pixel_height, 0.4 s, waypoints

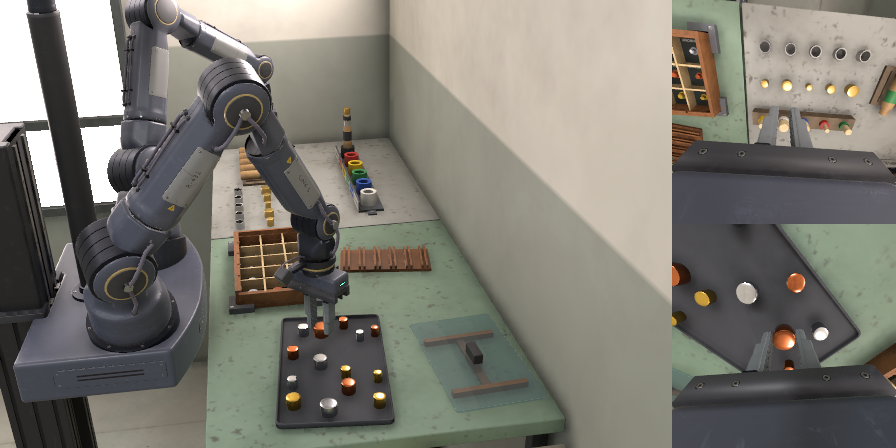R -52 788 1214, 1 100 -1, -80 1 60, 29. L -210 655 1820, 0 100 0, -13 0 99, 14. Base. Camera 840, -1 43 90, 100 3 0

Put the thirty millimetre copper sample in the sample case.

R305291090500500500471 L261152185500500500500 B500500500
